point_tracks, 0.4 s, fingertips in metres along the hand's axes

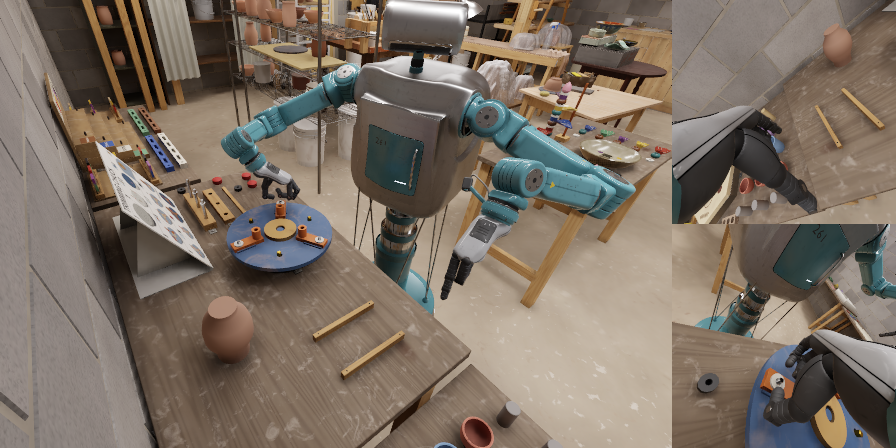R -173 -73 1068, -3 79 61, 100 6 -3, 23, tips 17 21 106, 17 73 107, 6 44 74. L 246 108 682, -3 79 62, 65 -45 61, 72, tips 15 12 123, 16 -106 124, 6 -44 74. Base. Camera 706, 3 -79 -61
0: (277.1, 165.7, 0.995)
1: (273.2, 199.5, 1.069)
2: (286.6, 200.2, 1.068)
3 thumb: (0.017, 0.021, 0.106)
4 index: (0.017, 0.073, 0.107)
5 middle: (0.006, 0.044, 0.074)
10: (474.5, 230.7, 0.608)
11: (466.9, 264.9, 0.710)
12: (447.0, 289.9, 0.654)
13 thumb: (0.015, 0.012, 0.123)
14 index: (0.016, -0.106, 0.124)
15 middle: (0.006, -0.044, 0.074)
base: (0.000, 0.000, 0.000)

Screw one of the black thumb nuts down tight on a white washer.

0: (276.7, 160.2, 0.984)
1: (272.7, 194.7, 1.058)
2: (286.4, 195.4, 1.057)
4 index: (0.017, 0.072, 0.108)
5 middle: (0.006, 0.044, 0.073)
13 thumb: (0.016, 0.011, 0.124)
14 index: (0.016, -0.105, 0.124)
15 middle: (0.006, -0.044, 0.075)
